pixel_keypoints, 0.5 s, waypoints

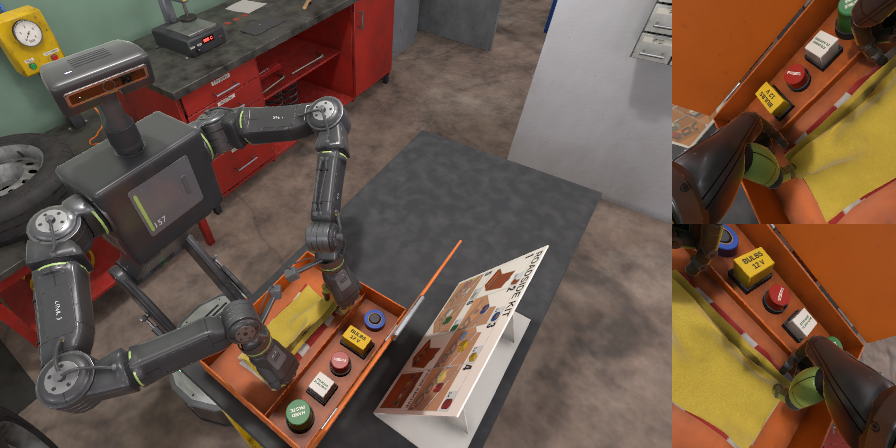R -136 334 926, -26 53 80, 85 52 -7, 7, tips 15 31 124, 15 62 125, 7 44 69, -10 40 62, -21 40 55. L -8 202 1023, -19 47 86, -66 -71 24, 15, tips 15 -26 125, 15 -68 126, 7 -44 74, -10 -40 66, -21 -39 59. Base. Camera 932, -5 -68 -73

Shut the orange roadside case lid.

R446686434431705441445717440t500495500i499505500m500499505r500500504l500500504 L511553411494572424511600414t500517500i500484500m500500500r500500500l500500500 B500500500
